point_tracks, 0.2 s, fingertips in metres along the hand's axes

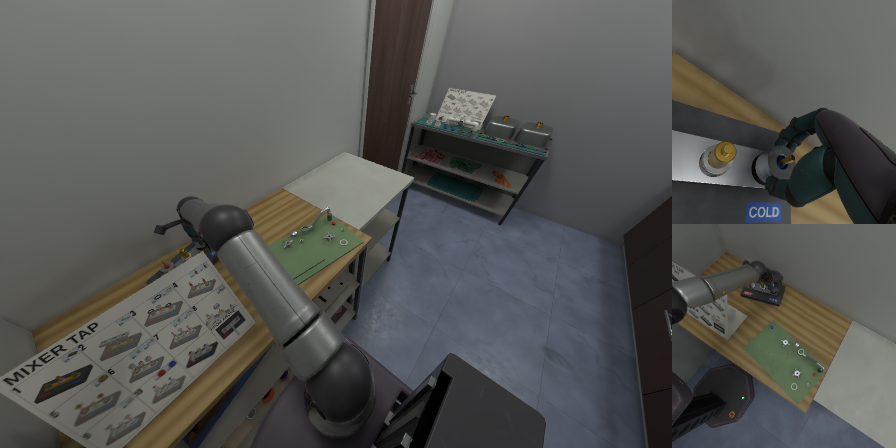R -546 57 913, 0 72 69, -74 -46 48, 36, tips 16 20 124, 24 71 125, 7 72 125, -10 43 56, -22 42 51. Base. Camera 756, 0 -73 -68
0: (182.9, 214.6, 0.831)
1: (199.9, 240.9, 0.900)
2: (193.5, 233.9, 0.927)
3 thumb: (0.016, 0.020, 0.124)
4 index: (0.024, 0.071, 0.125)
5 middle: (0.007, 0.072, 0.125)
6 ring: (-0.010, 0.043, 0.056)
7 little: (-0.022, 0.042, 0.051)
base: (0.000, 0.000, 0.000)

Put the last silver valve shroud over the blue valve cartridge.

0: (183.8, 216.4, 0.836)
1: (199.7, 241.4, 0.909)
2: (195.0, 236.3, 0.928)
3 thumb: (0.018, 0.039, 0.120)
4 index: (0.023, 0.061, 0.123)
5 middle: (0.006, 0.063, 0.122)
6 ring: (-0.011, 0.043, 0.055)
